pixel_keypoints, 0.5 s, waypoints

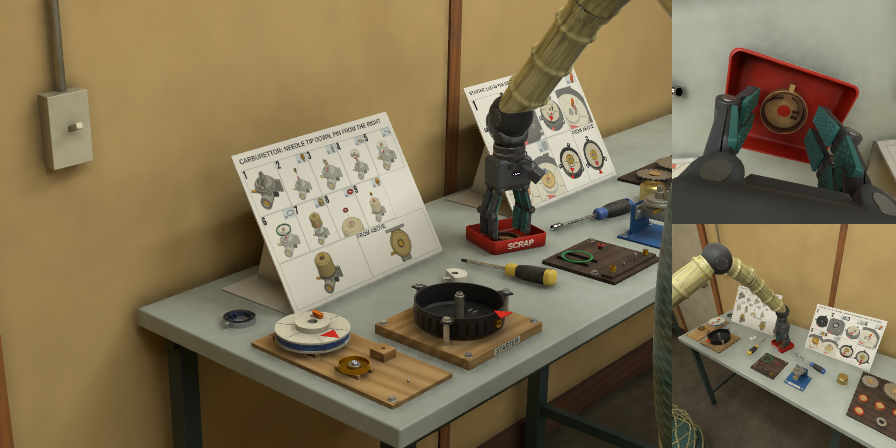R 344 3 2274, 0 94 34, -90 15 -40, 66. Camera 809, -1 -94 -34

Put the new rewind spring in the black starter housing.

R660385456673467460629470466
